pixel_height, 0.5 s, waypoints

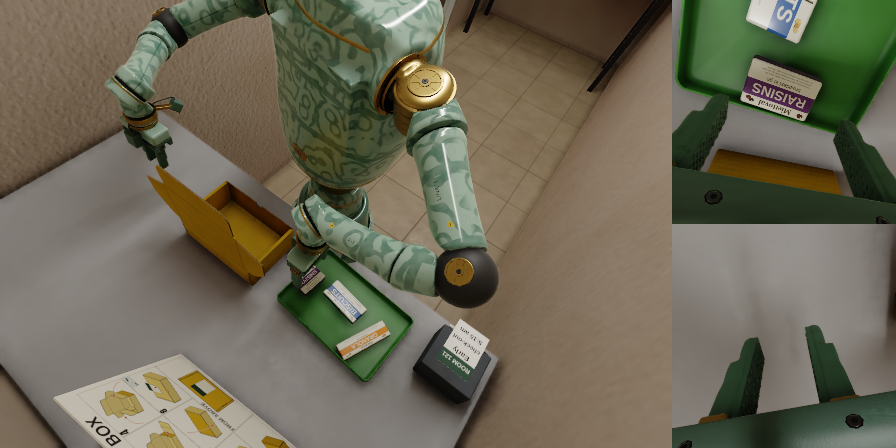R -389 741 652, -3 100 -4, 82 1 -57, 34. L 13 789 386, -1 100 0, -59 -1 -81, 83. Base. Camera 876, 8 84 54, 100 -9 0

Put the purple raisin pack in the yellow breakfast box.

R156158135 L313269084500516500500 B500500500
